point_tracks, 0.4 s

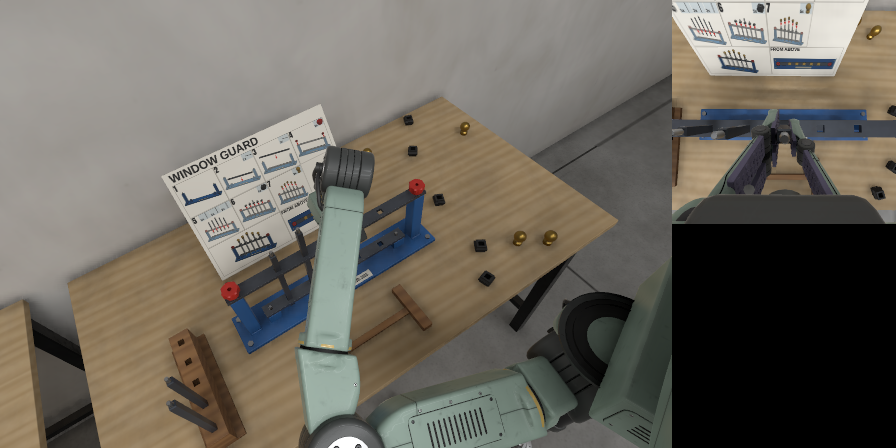R -17 -7 801, -13 27 95, 85 -47 25, 12. Base. Camera 874, -9 -60 -80
0: (334.2, 200.0, 0.687)
1: (319.7, 223.0, 0.797)
2: (333.0, 215.8, 0.805)
base: (0.000, 0.000, 0.000)

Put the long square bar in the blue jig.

0: (334.4, 200.2, 0.689)
1: (317.3, 224.6, 0.798)
2: (335.8, 214.4, 0.809)
